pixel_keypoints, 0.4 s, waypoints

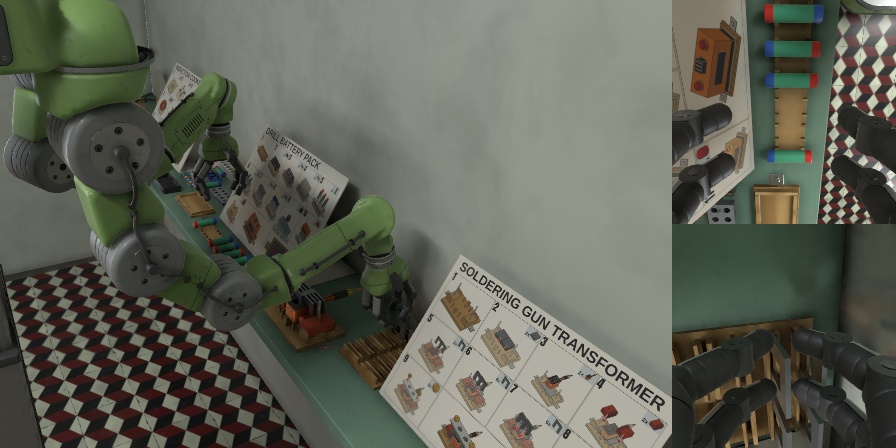R 116 186 1213, 20 79 59, 83 -45 33, 10, tips 19 -13 146, 18 13 146, -18 13 147, -18 -13 147. L -293 -85 1480, -6 88 47, -86 20 -48, 66, tips 18 41 146, 18 -41 146, -18 -41 146, -18 41 147. Base. Camera 787, 6 -88 -47

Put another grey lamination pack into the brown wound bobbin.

R546573504551639505558632502t500507500i500495500m500493500r500507500 L383382500366453499401444501t500500500i500499500m500500500r500500500
